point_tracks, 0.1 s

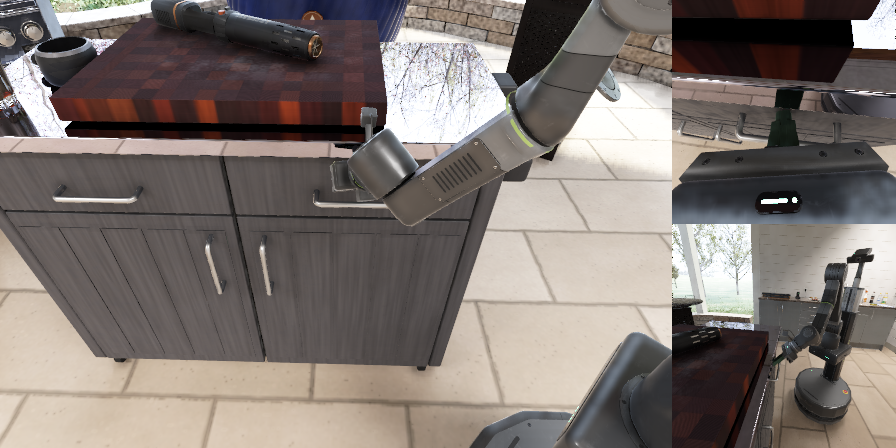R 38 -83 812, -11 2 99, 99 -11 12, 0. Camera 1298, 0 -74 -68
0: (366.2, 171.6, 0.693)
1: (349.5, 180.8, 0.811)
2: (359.6, 179.8, 0.813)

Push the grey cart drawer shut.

0: (366.4, 170.9, 0.692)
1: (349.5, 180.0, 0.810)
2: (359.7, 179.0, 0.813)
